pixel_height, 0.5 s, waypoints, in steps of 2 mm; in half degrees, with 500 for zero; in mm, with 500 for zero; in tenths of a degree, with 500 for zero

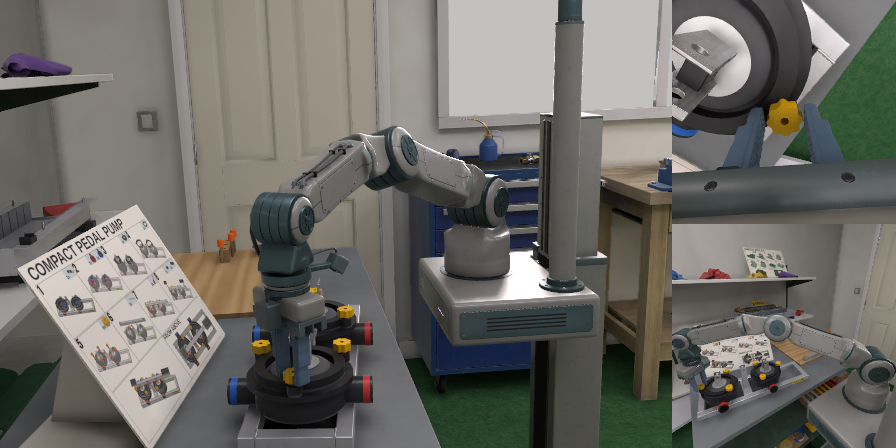R -80 423 926, 0 100 0, 64 0 -77, 33. Base. Camera 1399, -1 22 98, 100 4 0

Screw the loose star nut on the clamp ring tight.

R292371488500497500467 B500500500
